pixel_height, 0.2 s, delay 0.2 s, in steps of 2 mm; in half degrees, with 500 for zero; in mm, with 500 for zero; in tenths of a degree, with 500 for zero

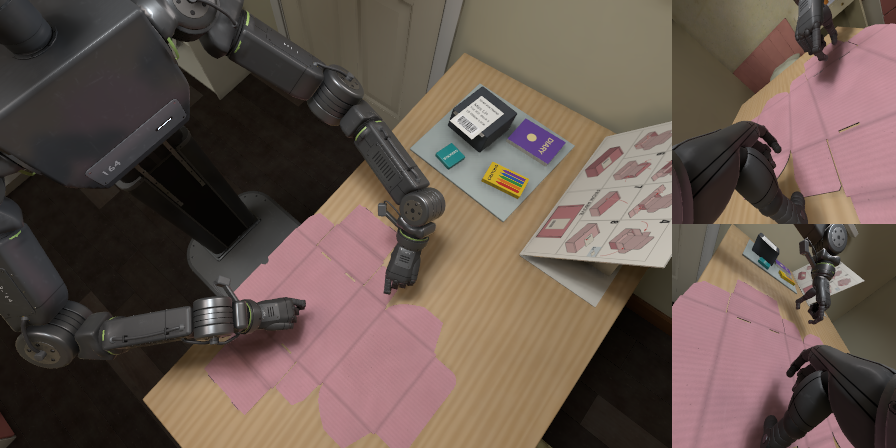R -183 831 108, 0 100 0, 98 0 21, 35, tips 13 6 96, 13 70 95, 5 37 63, -8 34 55, -18 33 50. L 63 836 186, -3 100 -8, 35 9 93, 35, tips 13 -6 96, 13 -70 94, 5 -37 63, -8 -34 56, -18 -33 50. Base. Camera 1669, -8 93 35, 100 8 0

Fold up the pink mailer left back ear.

R286312411500500500490t501511496i501490496m500500498r500499499l501500499 L392277408500500500489t500489495i501510495m500500498r500500498l500500500 B500500500
